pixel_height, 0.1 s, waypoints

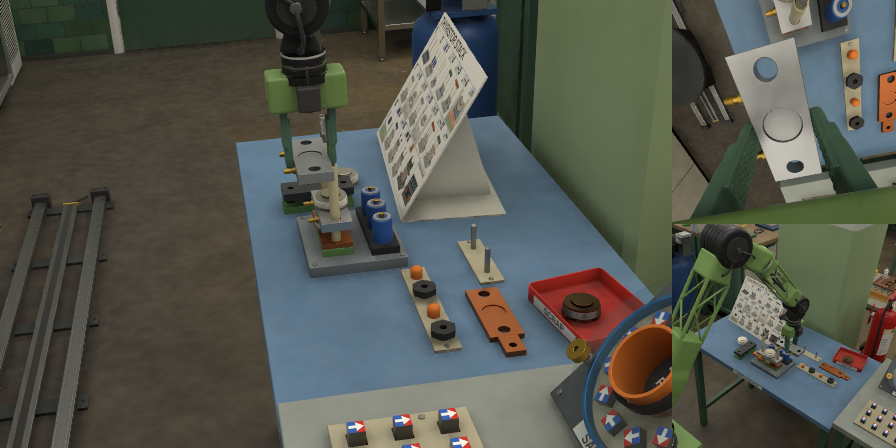R -65 560 1276, 0 100 0, 99 0 15, 52. Base. Camera 793, -2 46 89, 100 5 0

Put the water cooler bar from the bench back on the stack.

R316123265500502500490 B500499500
